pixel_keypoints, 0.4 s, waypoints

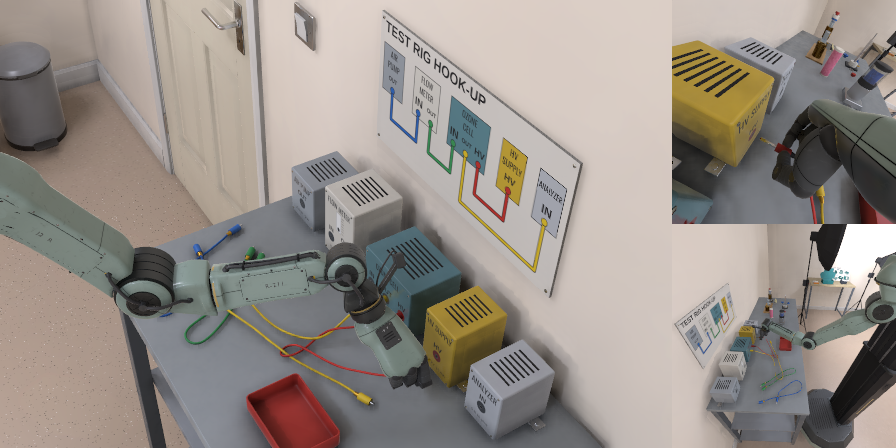R 134 273 1682, 15 57 81, 53 64 -55, 0, tips 23 44 127, 24 71 130, 8 54 76, -13 52 68. Base. Camera 1366, 1 -74 -67

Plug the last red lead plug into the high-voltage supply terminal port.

R567672501570711501576722501t502519489i504482489m500500500r500500500
